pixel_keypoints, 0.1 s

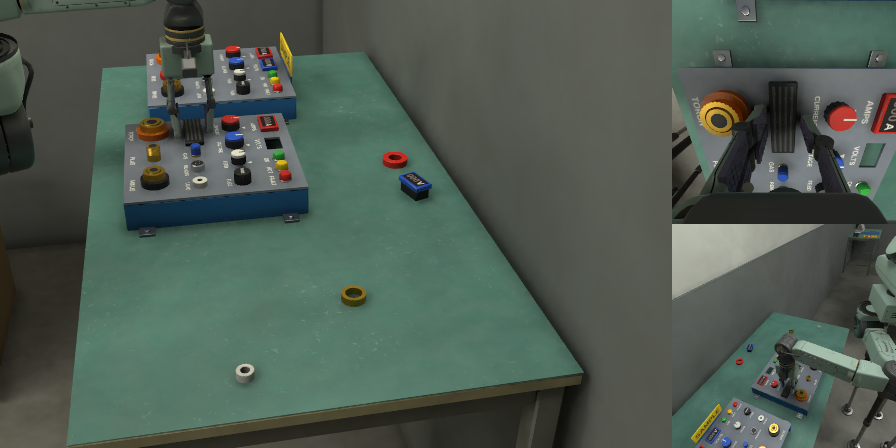R -247 -175 1414, -1 85 52, 98 -10 18, 41. Base. Camera 664, 1 -85 -52

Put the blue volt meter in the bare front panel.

R351245499 B500500500
